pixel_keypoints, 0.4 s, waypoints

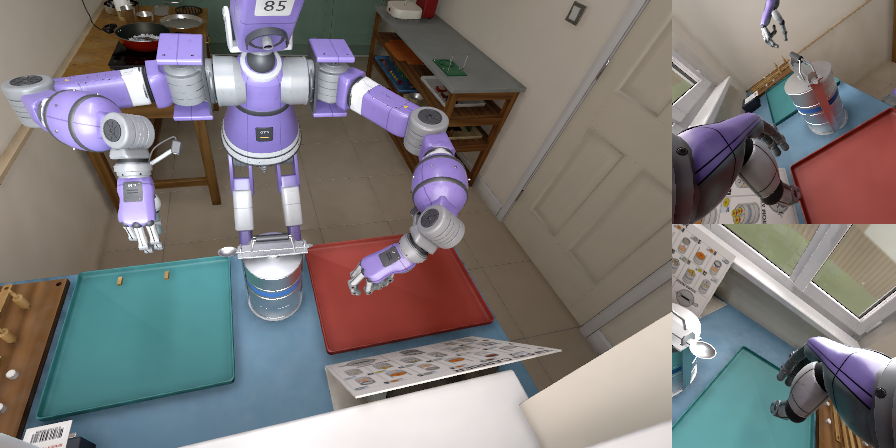R -388 29 748, -10 68 72, 19 73 -66, 29, tips 15 25 124, 24 69 125, 6 69 125, -10 40 66. L 82 141 802, -10 68 73, 96 -14 26, 54, tips 15 -12 124, 24 -81 125, 6 -81 126, -10 -40 66. Base. Camera 879, 10 -68 -73

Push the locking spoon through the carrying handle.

R301454499320502502316530497t500500500i500500500m500500500r500500500 L544541500549584501518594499t500500500i500500500m500500500r500500500
